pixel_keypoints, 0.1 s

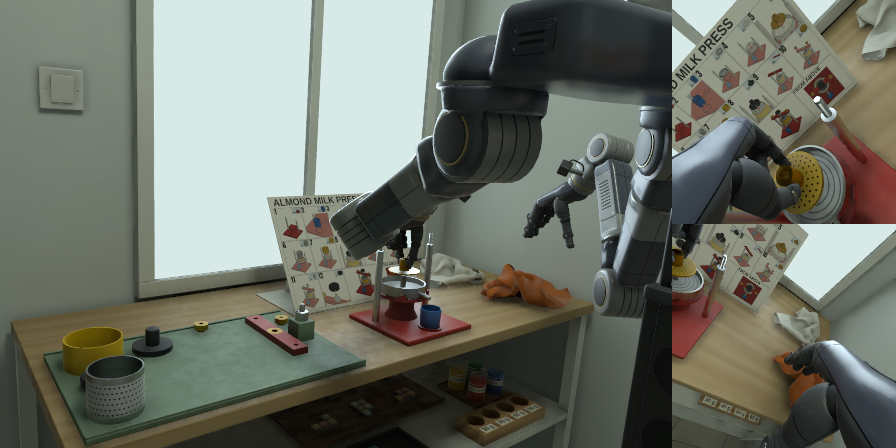R 491 32 1258, -5 98 18, -49 -18 85, 96, tips 15 -12 123, 21 106 124, 4 106 125, -13 107 122, -28 104 102. L 161 87 1281, -6 98 18, 47 18 -86, 10, tips 16 -28 124, 15 -61 126, 7 -45 63, -10 -42 56, -22 -42 51. Base. Camera 452, 6 -98 -18

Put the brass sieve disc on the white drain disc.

R716442500731527500690512500 L571479500569555503564551497t501486496i502515495m500500500r500501500l500500500 B500500500
